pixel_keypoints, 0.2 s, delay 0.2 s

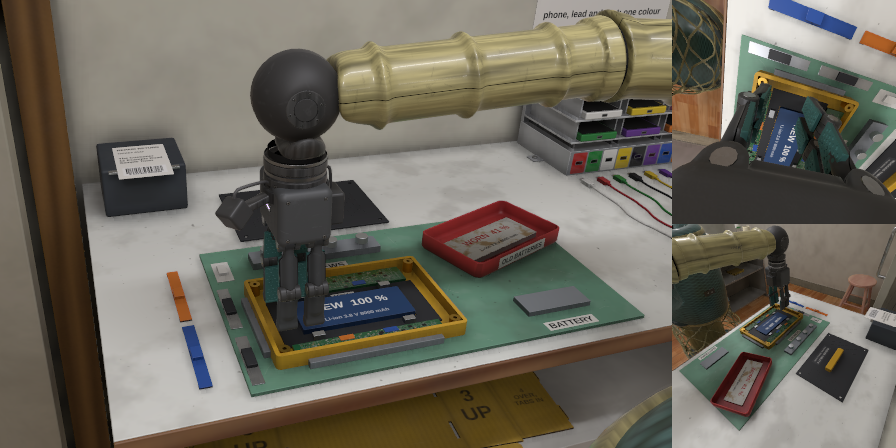R -47 81 798, -4 88 47, -34 -46 82, 44. Camera 513, 5 -88 -47

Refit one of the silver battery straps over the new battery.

R403493454412670455398619458
